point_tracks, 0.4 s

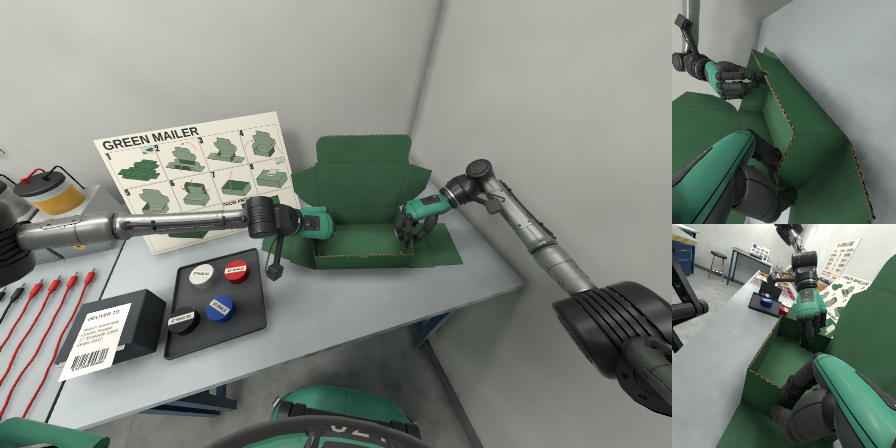R 187 46 583, -20 82 53, -98 -16 -12, 0, tips 18 38 123, 22 51 126, 5 48 123, -10 40 60, -16 32 73. L -49 26 611, -9 13 99, -100 3 -9, 7, tips 15 -33 124, 23 -54 126, 6 -56 124, -10 -42 57, -22 -41 51. Base. Head 8 42. Camera 510, -1 -67 -74
0: (425.8, 200.0, 0.520)
1: (410.4, 241.0, 0.585)
2: (403.2, 239.9, 0.582)
3: (0.018, 0.038, 0.123)
4: (0.022, 0.051, 0.126)
5: (0.005, 0.048, 0.123)
6: (-0.010, 0.040, 0.060)
7: (-0.016, 0.032, 0.073)
10: (317.4, 227.6, 0.492)
11: (312.0, 232.9, 0.609)
12: (322.0, 232.5, 0.612)
13: (0.015, -0.033, 0.124)
14: (0.023, -0.054, 0.126)
15: (0.006, -0.056, 0.124)
16: (-0.010, -0.042, 0.057)
17: (-0.022, -0.041, 0.051)
base: (0.000, 0.000, 0.000)
head: (0.140, 0.734)

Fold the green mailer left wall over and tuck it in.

0: (423.7, 203.3, 0.532)
1: (409.7, 244.5, 0.592)
2: (402.5, 243.4, 0.590)
3: (0.020, 0.071, 0.105)
4: (0.018, 0.030, 0.116)
5: (0.005, 0.035, 0.114)
7: (-0.018, 0.034, 0.077)
10: (299.3, 200.0, 0.446)
11: (298.6, 220.7, 0.561)
12: (320.1, 219.7, 0.559)
13: (0.015, -0.022, 0.124)
14: (0.023, -0.072, 0.125)
15: (0.006, -0.071, 0.125)
16: (-0.010, -0.039, 0.064)
17: (-0.021, -0.039, 0.056)
